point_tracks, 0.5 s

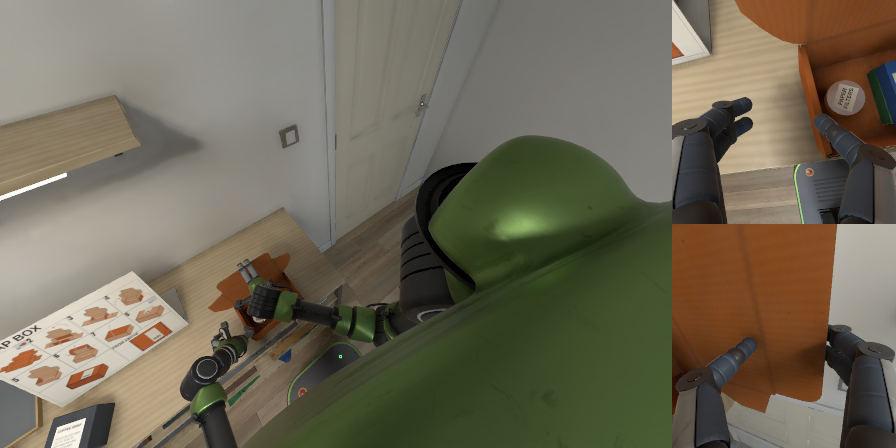R -304 166 786, -60 -40 70, -22 -75 -62, 58, tips 0 -38 145, 12 37 147, -12 37 147. L -364 391 800, -39 8 92, 89 -23 39, 66, tips 0 41 145, 12 -41 147, -12 -41 147. Base. Camera 1778, 0 -57 -82
0: (260.9, 291.3, 0.703)
1: (253.3, 277.0, 0.810)
2: (243.1, 263.3, 0.762)
3: (0.000, -0.038, 0.145)
4: (0.012, 0.037, 0.147)
5: (-0.012, 0.037, 0.147)
10: (231.7, 347.0, 0.689)
11: (245.6, 327.7, 0.816)
12: (219.9, 337.8, 0.783)
13: (0.000, 0.041, 0.145)
14: (0.012, -0.041, 0.147)
15: (-0.012, -0.041, 0.147)
base: (0.000, 0.000, 0.000)

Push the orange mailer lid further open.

0: (270.0, 302.8, 0.747)
1: (253.9, 277.5, 0.819)
2: (248.6, 271.5, 0.750)
10: (232.3, 347.2, 0.693)
11: (246.3, 328.1, 0.820)
12: (219.8, 338.5, 0.785)
13: (0.000, 0.044, 0.146)
14: (0.012, -0.042, 0.147)
15: (-0.012, -0.042, 0.147)
